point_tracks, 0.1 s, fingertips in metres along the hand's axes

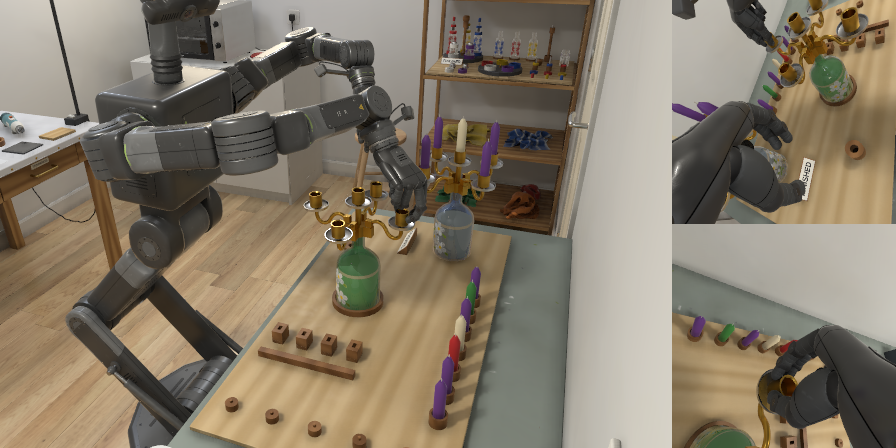R 140 -24 1182, -3 87 49, 69 38 -62, 15, tips 16 31 123, 23 57 124, 7 66 125, -10 41 58, -21 40 53. L 75 -203 1449, 2 88 48, -32 -45 83, 45, tips 15 -16 124, 24 -76 125, 6 -77 125, -10 -40 66, -22 -39 59. Base. Camera 1571, -2 -88 -48
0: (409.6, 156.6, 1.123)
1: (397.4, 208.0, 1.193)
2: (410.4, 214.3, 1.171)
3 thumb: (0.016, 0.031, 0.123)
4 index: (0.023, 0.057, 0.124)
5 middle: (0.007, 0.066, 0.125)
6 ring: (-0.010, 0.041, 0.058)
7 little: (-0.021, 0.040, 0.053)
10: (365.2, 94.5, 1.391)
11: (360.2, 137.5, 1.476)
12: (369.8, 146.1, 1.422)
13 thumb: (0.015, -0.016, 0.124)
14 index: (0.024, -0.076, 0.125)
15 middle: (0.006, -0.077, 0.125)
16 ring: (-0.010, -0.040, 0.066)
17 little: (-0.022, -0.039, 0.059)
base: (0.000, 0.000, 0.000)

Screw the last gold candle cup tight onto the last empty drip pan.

0: (409.5, 156.8, 1.123)
1: (400.9, 209.3, 1.189)
2: (406.6, 213.5, 1.174)
3 thumb: (0.015, 0.045, 0.119)
4 index: (0.023, 0.054, 0.123)
5 middle: (0.006, 0.054, 0.121)
6 ring: (-0.010, 0.042, 0.057)
7 little: (-0.021, 0.041, 0.051)
10: (365.1, 94.4, 1.392)
11: (360.1, 137.4, 1.476)
12: (369.6, 146.0, 1.422)
16 ring: (-0.010, -0.040, 0.065)
17 little: (-0.021, -0.039, 0.059)
